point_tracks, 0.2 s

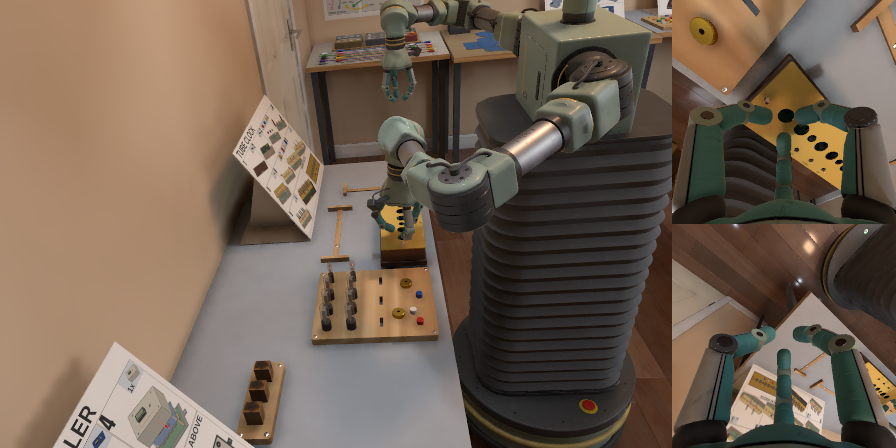R 195 -404 1565, 12 83 54, 11 53 -84, 25, tips 0 -20 146, 18 10 146, -18 10 147. L 152 19 1159, 7 84 54, -95 -11 29, 29, tips 0 22 133, 19 -11 133, -19 -11 133. Base. Camera 732, -11 -83 -54
0: (395.1, 56.3, 1.500)
1: (395.5, 92.7, 1.584)
2: (398.6, 97.1, 1.547)
3: (0.000, -0.020, 0.146)
4: (0.018, 0.010, 0.146)
5: (-0.018, 0.010, 0.147)
10: (400.1, 186.0, 1.094)
11: (389.9, 229.9, 1.166)
12: (410.5, 232.2, 1.152)
13: (0.000, 0.022, 0.133)
14: (0.019, -0.011, 0.133)
15: (-0.019, -0.011, 0.133)
base: (0.000, 0.000, 0.000)

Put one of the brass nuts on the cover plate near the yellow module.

0: (395.0, 56.3, 1.501)
1: (395.5, 92.7, 1.585)
2: (398.6, 97.2, 1.547)
4: (0.017, 0.010, 0.147)
5: (-0.017, 0.010, 0.147)
10: (401.7, 201.9, 1.040)
11: (392.1, 246.0, 1.116)
12: (414.2, 250.4, 1.094)
13: (0.000, 0.024, 0.133)
14: (0.021, -0.012, 0.133)
15: (-0.021, -0.012, 0.133)
